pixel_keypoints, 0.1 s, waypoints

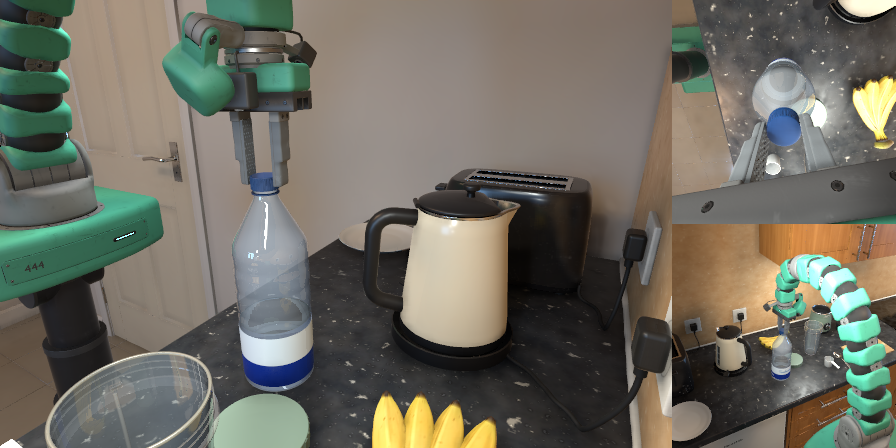R -85 -59 495, 2 94 33, 93 10 -35, 32. Camera 385, -2 -94 -33

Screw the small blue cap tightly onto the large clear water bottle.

R419277503420432521434442489
